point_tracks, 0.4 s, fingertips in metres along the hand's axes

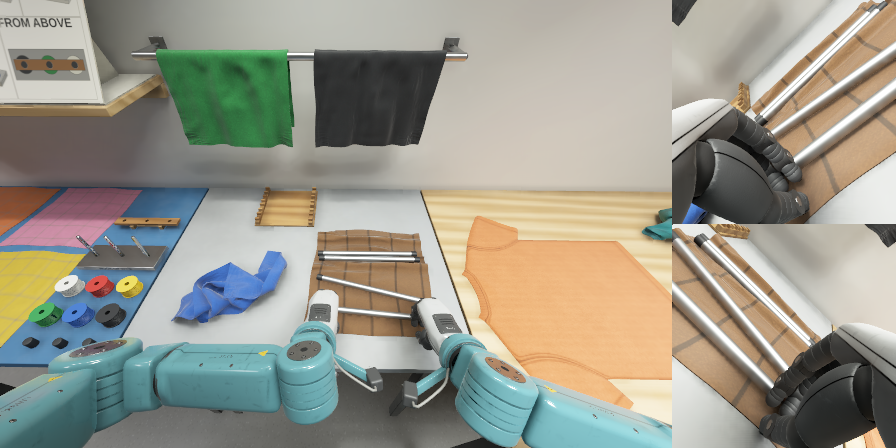R 165 208 516, 0 52 85, 1 -85 52, 7, tips 15 37 124, 21 59 125, 4 58 125. L -16 197 527, 0 54 84, -1 84 -54, 9, tips 15 -36 124, 21 -60 125, 4 -59 125. Base. Head 0 45. Camera 1289, 0 -71 -71
0: (438.7, 314.4, 0.414)
1: (419.3, 335.2, 0.509)
2: (417.1, 320.8, 0.523)
3 thumb: (0.015, 0.037, 0.124)
4 index: (0.021, 0.059, 0.125)
5 middle: (0.004, 0.058, 0.125)
10: (324.8, 304.1, 0.425)
11: (326.8, 327.7, 0.519)
12: (327.2, 313.0, 0.534)
13 thumb: (0.015, -0.036, 0.124)
14 index: (0.021, -0.060, 0.125)
15 middle: (0.004, -0.059, 0.125)
base: (0.000, 0.000, 0.000)
head: (0.001, 0.785)

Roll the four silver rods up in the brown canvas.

0: (436.3, 305.9, 0.423)
1: (419.4, 337.1, 0.508)
2: (415.4, 314.0, 0.534)
3 thumb: (0.016, 0.025, 0.125)
4 index: (0.021, 0.064, 0.126)
5 middle: (0.004, 0.065, 0.126)
10: (325.0, 297.8, 0.434)
11: (326.5, 329.6, 0.519)
12: (327.1, 307.6, 0.544)
13 thumb: (0.016, -0.025, 0.124)
14 index: (0.021, -0.064, 0.125)
15 middle: (0.004, -0.064, 0.125)
head: (0.003, 0.784)
